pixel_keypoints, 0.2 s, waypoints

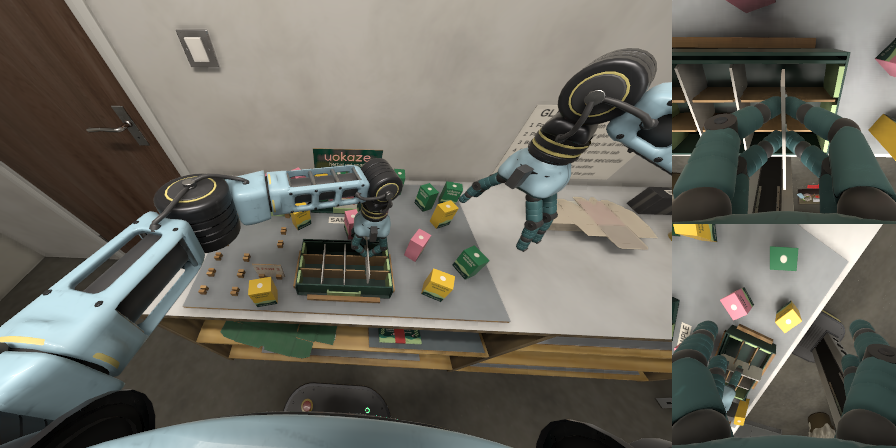R 311 -17 429, 0 64 77, 45 69 -57, 112, tips 19 -66 131, 19 66 131, -19 66 131, -19 -66 131. L 83 62 596, 0 65 76, 100 4 -3, 0, tips 19 5 130, 19 -7 131, -19 -6 131, -19 6 131. Base. Head 3 50. Camera 612, 0 -64 -77

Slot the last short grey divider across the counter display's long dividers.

R705406502633454501692523500 L536494527535537523525537523t500475483i500538468m500540466r500462468 B500500500 E499500
